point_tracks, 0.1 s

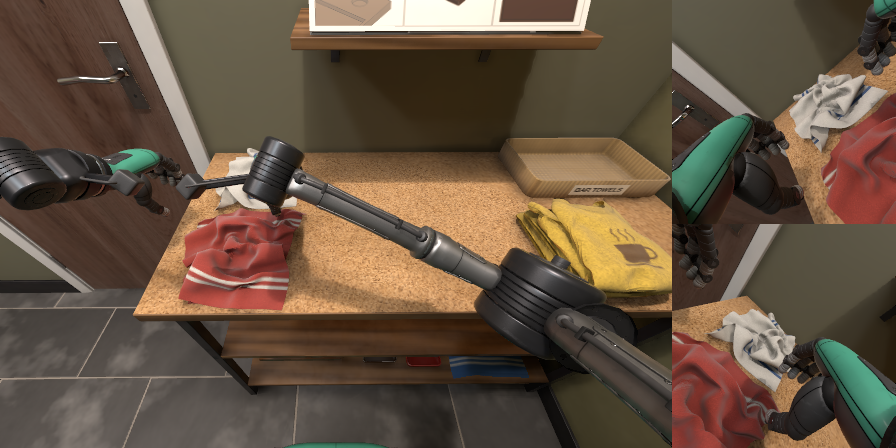R -120 -53 536, -5 48 87, -23 -86 46, 49, tips 15 15 124, 21 79 125, 4 79 125, -13 80 122, -28 82 109. L -316 -54 526, 4 47 88, -14 88 -46, 50, tips 15 -14 125, 21 -79 125, 4 -79 125, -13 -80 122, -28 -81 109. Base. Head 0 38. Camera 1257, 0 -68 -74
0: (261.7, 152.1, 0.431)
1: (275.2, 210.8, 0.520)
2: (270.7, 181.7, 0.552)
3: (0.015, 0.015, 0.124)
4: (0.021, 0.079, 0.125)
5: (0.004, 0.079, 0.125)
6: (-0.013, 0.080, 0.122)
7: (-0.028, 0.082, 0.109)
10: (124.5, 150.5, 0.420)
11: (161.4, 210.3, 0.510)
12: (176.5, 179.9, 0.542)
13: (0.015, -0.014, 0.125)
14: (0.021, -0.079, 0.125)
15: (0.004, -0.079, 0.125)
16: (-0.013, -0.080, 0.122)
17: (-0.028, -0.081, 0.109)
base: (0.000, 0.000, 0.000)
head: (0.000, 0.661)

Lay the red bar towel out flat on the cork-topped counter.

0: (249.6, 161.9, 0.408)
1: (265.8, 217.6, 0.504)
2: (262.7, 184.9, 0.531)
3: (0.015, 0.014, 0.124)
4: (0.021, 0.078, 0.125)
5: (0.003, 0.079, 0.125)
7: (-0.028, 0.081, 0.109)
10: (102.1, 155.6, 0.403)
11: (148.5, 212.0, 0.500)
12: (164.1, 179.1, 0.526)
14: (0.021, -0.079, 0.126)
15: (0.004, -0.080, 0.125)
17: (-0.027, -0.082, 0.109)
